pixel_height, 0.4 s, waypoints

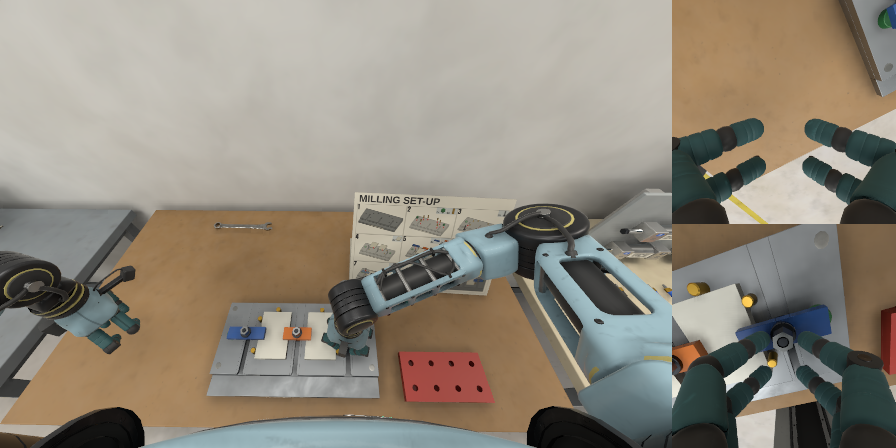R 26 586 133, 0 100 0, 96 0 -29, 24, tips 19 -20 131, 19 20 131, -19 20 131, -19 -20 131. L -449 507 143, -1 100 0, 82 1 -58, 29, tips 19 23 109, 19 -23 109, -19 -23 109, -19 23 109. Base. Head 0 50. Camera 668, 0 76 65, 100 0 0

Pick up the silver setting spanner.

R346339083500500500489t500507500i500494500m500494500r500506500 L125325161500500500501t500501500i500499500m500500500r500500499 B500500500
